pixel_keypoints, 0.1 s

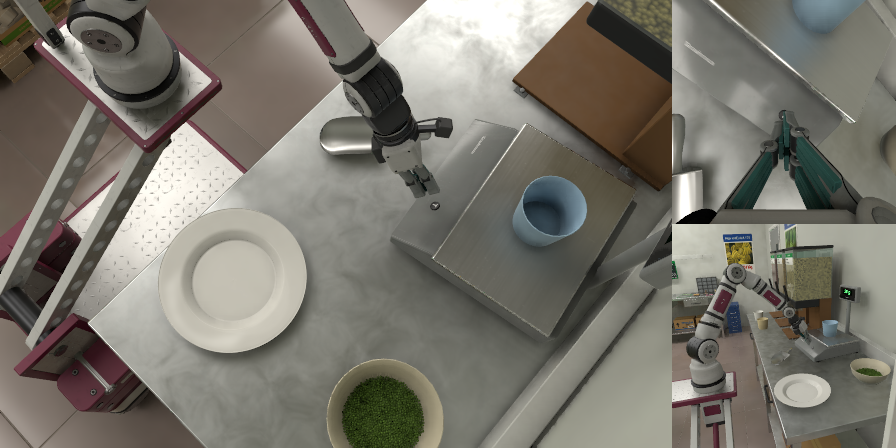R 155 -66 1071, 41 54 73, -3 81 -59, 0. Camera 1115, 0 -31 -95

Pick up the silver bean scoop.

R566374501586420513587459492
